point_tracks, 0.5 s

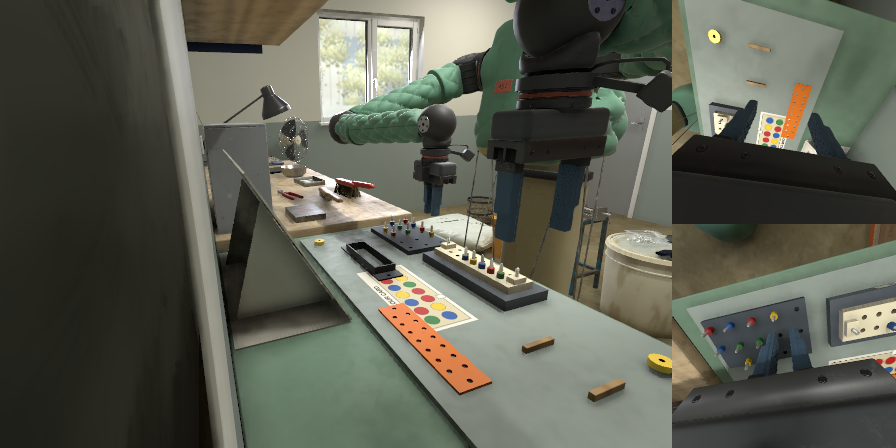R 241 -36 871, 2 96 29, 36 26 -90, 18. L 220 0 383, 3 95 30, -93 13 -33, 72. Base. Camera 1193, -3 -95 -30
0: (433.6, 160.7, 0.837)
1: (426.4, 207.2, 0.888)
2: (435.5, 210.5, 0.855)
10: (550.5, 109.0, 0.347)
11: (501.3, 228.9, 0.368)
12: (563.2, 217.8, 0.398)
base: (0.000, 0.000, 0.000)

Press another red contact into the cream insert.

0: (423.9, 170.4, 0.901)
1: (417.8, 213.1, 0.953)
2: (425.9, 216.5, 0.920)
10: (550.3, 108.9, 0.347)
11: (501.2, 228.9, 0.368)
12: (563.1, 217.7, 0.398)
